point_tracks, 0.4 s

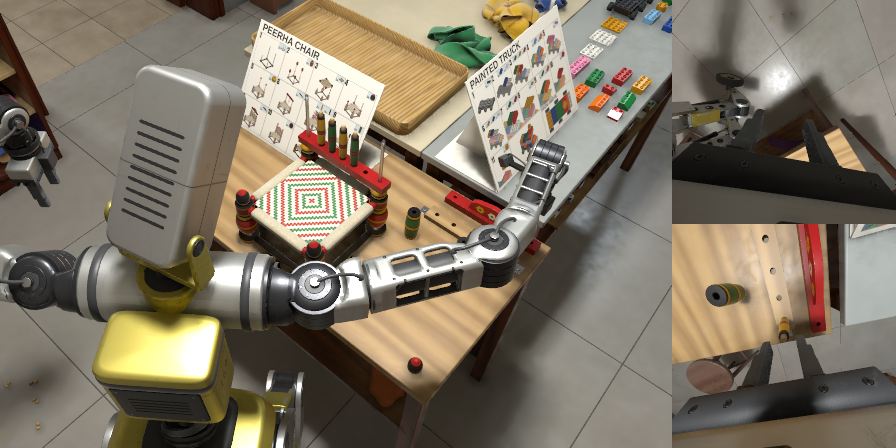R 406 2 1328, -2 62 78, 65 -58 48, 34. L -612 -72 1277, 0 62 79, 1 -79 62, 54. Base. Camera 1899, 0 -62 -78
0: (533.2, 187.4, 1.234)
1: (512.1, 230.9, 1.315)
2: (524.4, 216.7, 1.341)
10: (24.7, 148.9, 1.183)
11: (53.1, 176.4, 1.300)
12: (42.3, 202.6, 1.254)
base: (0.000, 0.000, 0.000)

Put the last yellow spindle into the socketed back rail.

0: (531.9, 188.5, 1.238)
1: (511.5, 231.9, 1.319)
2: (523.9, 217.7, 1.344)
10: (24.5, 148.9, 1.182)
11: (52.8, 176.4, 1.300)
12: (42.0, 202.5, 1.254)
base: (0.000, 0.000, 0.001)
